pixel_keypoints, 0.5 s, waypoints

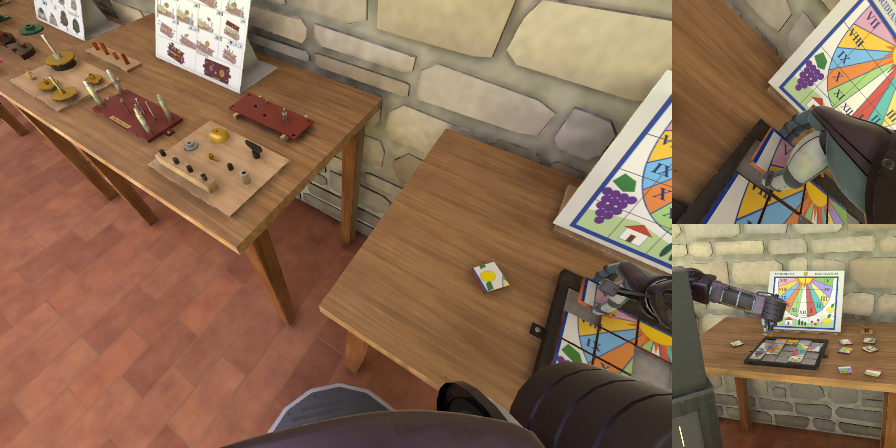R 478 127 547, 0 56 83, 55 -69 47, 52, tips 13 5 105, 20 70 106, 5 70 106, -8 35 48, -18 34 44. Base. Camera 1432, 0 -56 -83

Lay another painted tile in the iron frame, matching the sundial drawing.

R815567517757629521761591507t500508500i500497500m500495499r500499500l501499500 B500500500
